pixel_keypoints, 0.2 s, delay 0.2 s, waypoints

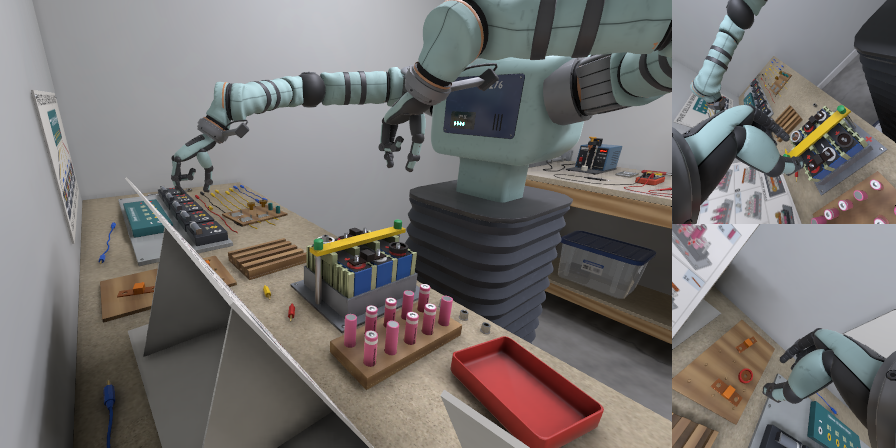R -305 -76 717, -2 94 34, -87 15 -47, 23, tips 13 15 104, 13 64 105, 5 37 63. L 105 -101 551, -1 94 34, 60 27 -75, 18, tips 13 -18 104, 13 -60 106, 5 -37 63. Base. Camera 378, 2 -94 -34

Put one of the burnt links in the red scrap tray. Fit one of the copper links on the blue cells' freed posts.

R351360501370444503345447499t500500500i500500500m500499499 L542291524545407526533403519t500500500i500500500m500501499 B500500500
